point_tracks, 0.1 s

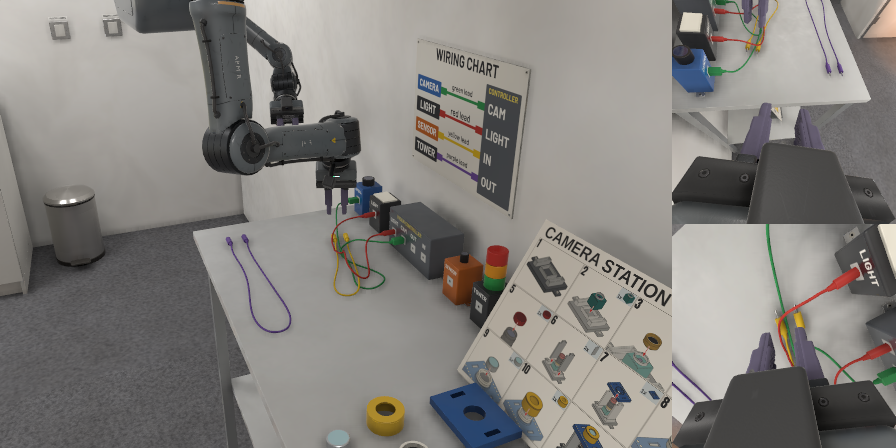R 2 -40 1502, 1 79 61, 100 -1 0, 26. L -131 -240 1716, 12 86 -50, -99 7 -12, 30. Base. Camera 685, -1 -91 -42
0: (335.1, 164.9, 1.429)
1: (326.4, 206.7, 1.502)
2: (345.0, 206.4, 1.502)
10: (285.1, 105.1, 1.776)
11: (279.5, 138.1, 1.713)
12: (297.2, 137.2, 1.719)
base: (0.000, 0.000, 0.000)

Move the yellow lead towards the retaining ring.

0: (334.3, 171.3, 1.431)
1: (324.4, 213.2, 1.501)
2: (342.8, 212.1, 1.506)
10: (285.2, 105.0, 1.777)
11: (279.6, 138.0, 1.713)
12: (297.3, 137.1, 1.719)
